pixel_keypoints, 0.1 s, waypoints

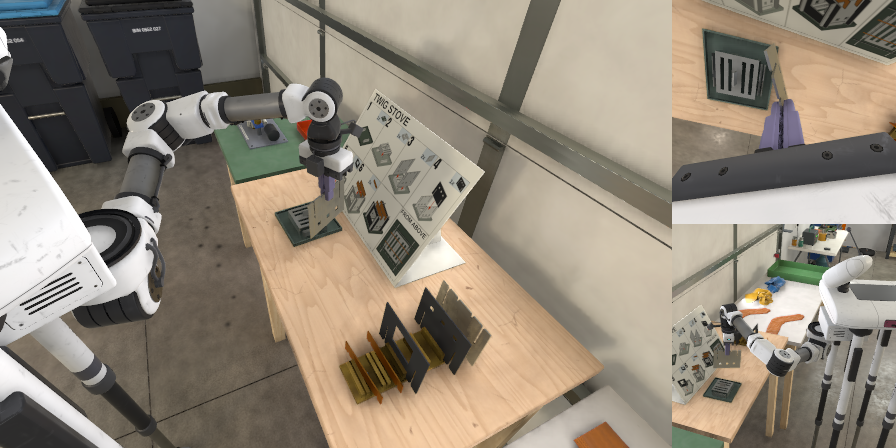R -21 -70 817, 2 72 69, 80 41 -45, 2. Base. Camera 653, 2 -75 -67

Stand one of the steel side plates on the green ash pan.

R473370544473432543481440536 B500500500
